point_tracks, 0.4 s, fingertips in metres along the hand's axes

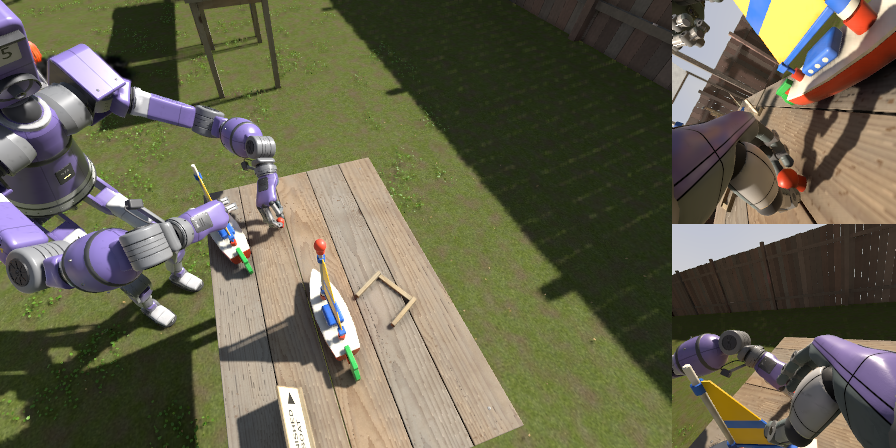R -300 -31 798, -25 -9 97, 90 -39 19, 45, tips 15 17 124, 24 76 126, 6 77 125, -10 40 66. L -175 -13 1008, 40 74 54, 16 -64 76, 24, tips 15 -27 124, 24 -67 125, 6 -66 125, -10 -40 66. Base. Camera 812, -1 -62 -79
0: (204.4, 213.1, 0.682)
1: (198.0, 215.4, 0.792)
2: (224.0, 205.1, 0.804)
3 thumb: (0.015, 0.017, 0.124)
4 index: (0.024, 0.076, 0.126)
5 middle: (0.006, 0.077, 0.125)
6 ring: (-0.010, 0.040, 0.066)
10: (256.9, 187.5, 0.943)
11: (279.7, 214.3, 1.025)
12: (275.6, 223.4, 0.991)
13 thumb: (0.015, -0.027, 0.124)
14 index: (0.024, -0.067, 0.125)
15 middle: (0.006, -0.066, 0.125)
16 ring: (-0.010, -0.040, 0.066)
base: (0.000, 0.000, 0.000)

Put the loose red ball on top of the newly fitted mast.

0: (204.4, 213.1, 0.682)
1: (198.1, 215.4, 0.792)
2: (224.0, 205.1, 0.804)
4 index: (0.024, 0.077, 0.125)
10: (256.9, 187.3, 0.943)
11: (278.9, 216.0, 1.018)
12: (276.4, 221.4, 0.998)
13 thumb: (0.015, -0.027, 0.125)
14 index: (0.024, -0.060, 0.125)
15 middle: (0.006, -0.064, 0.125)
